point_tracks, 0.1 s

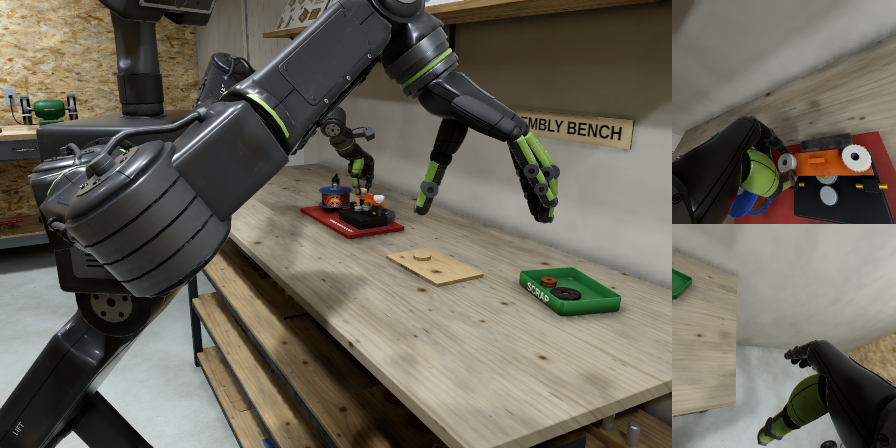R 149 -19 581, 1 96 27, 99 3 -13, 96, tips 15 -12 123, 21 106 124, 4 106 125, -13 107 122, -28 104 102. L 73 -97 1568, 1 96 28, -63 22 -74, 10, tips 15 -29 124, 15 -66 125, 6 -44 66, -9 -40 59, -21 -40 53. Base. Camera 435, -1 -96 -27
0: (486.6, 85.1, 0.548)
1: (422.4, 203.1, 0.588)
2: (537.2, 205.6, 0.574)
3: (0.015, -0.012, 0.123)
4: (0.021, 0.106, 0.124)
5: (0.004, 0.106, 0.125)
6: (-0.013, 0.107, 0.122)
7: (-0.028, 0.104, 0.102)
10: (361.2, 145.4, 1.535)
11: (358.0, 189.3, 1.557)
12: (364.5, 187.4, 1.579)
13: (0.015, -0.029, 0.124)
14: (0.015, -0.066, 0.125)
15: (0.006, -0.044, 0.066)
16: (-0.009, -0.040, 0.059)
17: (-0.021, -0.040, 0.053)
base: (0.000, 0.000, 0.000)

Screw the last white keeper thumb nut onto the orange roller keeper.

0: (486.5, 85.0, 0.548)
1: (422.3, 203.0, 0.589)
2: (537.1, 205.6, 0.574)
10: (361.1, 145.6, 1.535)
11: (358.6, 189.1, 1.562)
12: (363.6, 188.0, 1.575)
13: (0.017, -0.047, 0.119)
14: (0.018, -0.049, 0.120)
15: (0.007, -0.044, 0.063)
16: (-0.009, -0.041, 0.057)
17: (-0.021, -0.040, 0.052)
